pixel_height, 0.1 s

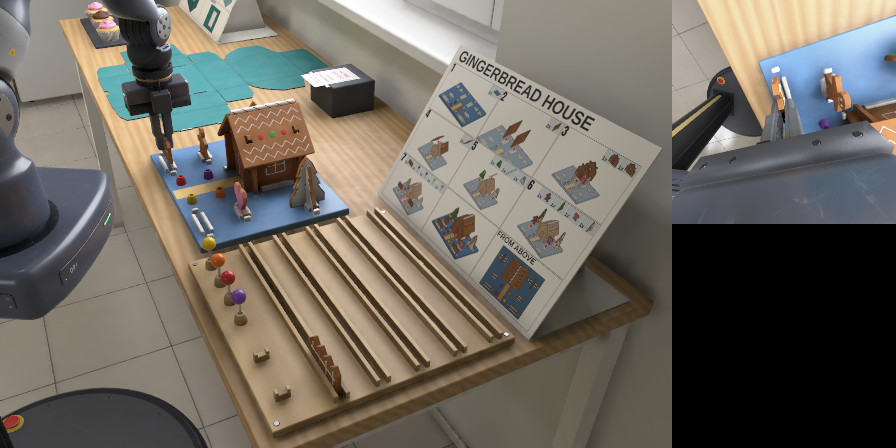R -322 566 1099, 0 100 0, 89 0 45, 7. Base. Camera 620, 0 57 83, 100 -1 0

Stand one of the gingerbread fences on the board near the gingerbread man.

R164145045500500500499
